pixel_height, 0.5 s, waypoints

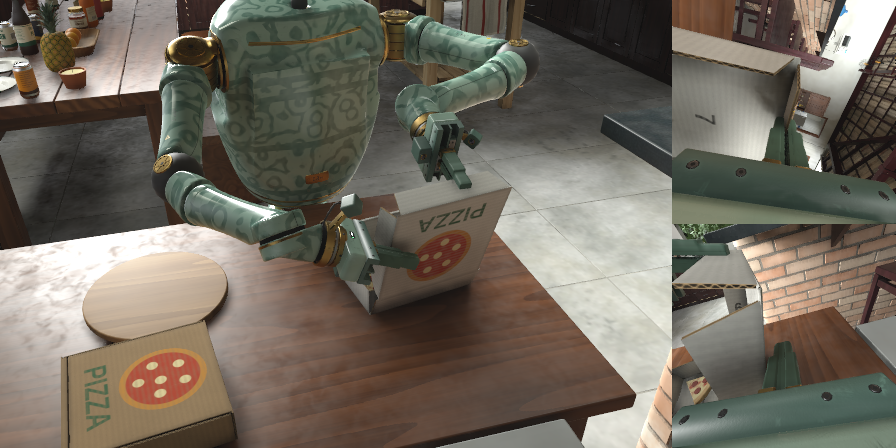R 98 552 777, 92 36 16, 17 0 -99, 0. L 185 457 848, 24 25 -94, 9 -97 -23, 2. Base. Camera 718, -2 53 85, 100 3 0

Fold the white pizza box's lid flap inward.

R409260167 L460190249464500482498 B500500500
